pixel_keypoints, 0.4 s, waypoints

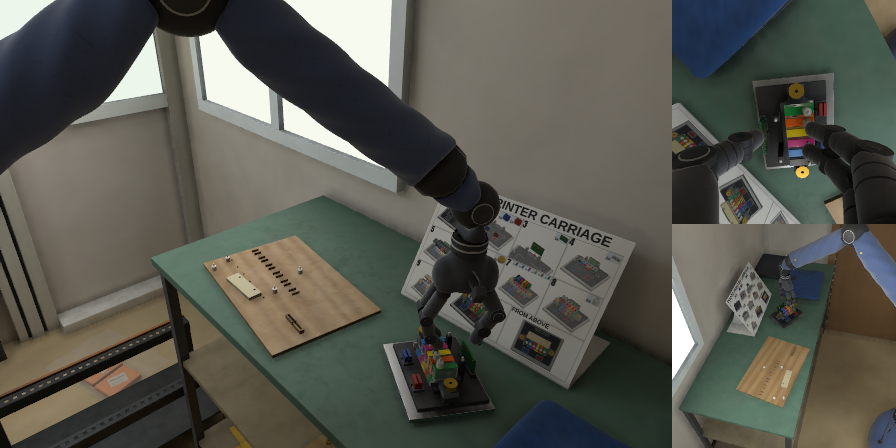R 221 202 926, 0 89 46, -100 0 1, 49, tips 0 -37 177, 15 36 178, -15 35 178. Base. Camera 736, -1 -88 -47

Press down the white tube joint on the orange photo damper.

R623590505636669505596670505t500500500i500501500m500500500
